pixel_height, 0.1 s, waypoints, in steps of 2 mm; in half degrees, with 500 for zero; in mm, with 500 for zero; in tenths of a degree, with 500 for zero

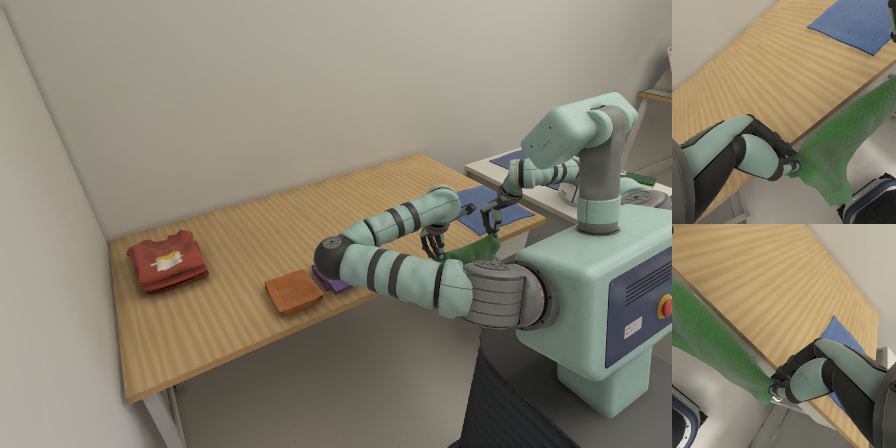R 429 661 936, 13 94 -30, -45 33 83, 0, tips 13 32 105, 18 44 106, 5 43 105. L 247 659 835, 31 93 -20, 46 -33 -83, 0, tips 14 -31 105, 18 -44 106, 4 -43 104. Base. Camera 1523, -2 55 84, 100 4 0

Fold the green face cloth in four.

R492232431t505535480i497477487m499489493 L436255432t503465480i496524486m501508494 B500500500
